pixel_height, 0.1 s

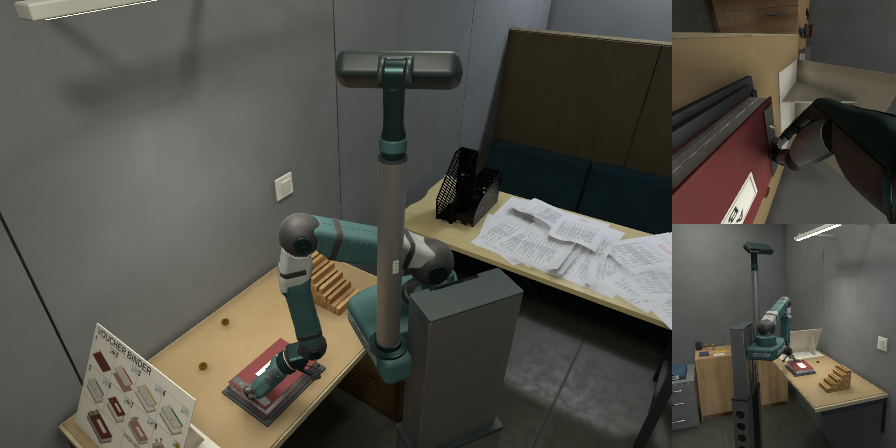R -282 1121 898, -61 68 42, -58 -1 -82, 3, tips 16 34 125, 16 59 125, 7 45 63. Base. Camera 1188, -2 54 84, 100 4 0

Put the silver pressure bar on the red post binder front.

R250387066500500500505t500496500i500504500m500500500 B500500500
